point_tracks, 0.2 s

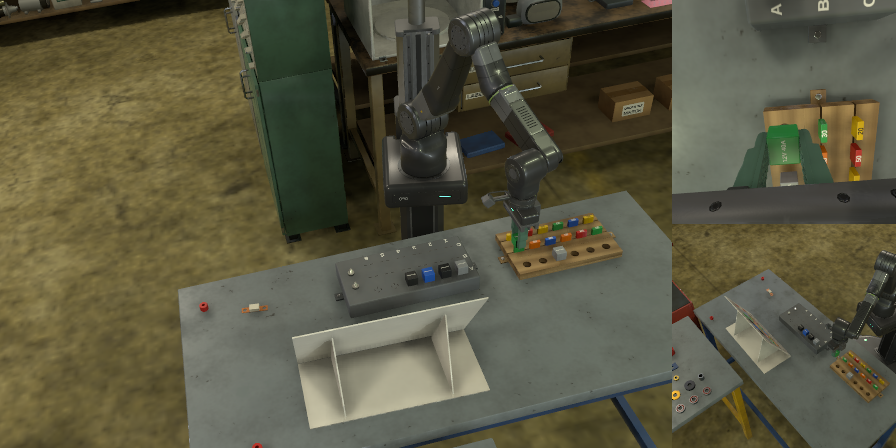R 469 39 1890, 10 76 64, -22 -61 76, 27. Base. Camera 1406, -9 -76 -64
0: (520.8, 201.6, 1.813)
1: (521.5, 243.8, 1.872)
2: (514.0, 232.3, 1.908)
base: (0.000, 0.000, 0.000)

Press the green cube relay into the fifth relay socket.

0: (499.5, 206.0, 1.808)
1: (498.6, 244.8, 1.877)
2: (495.6, 239.9, 1.892)
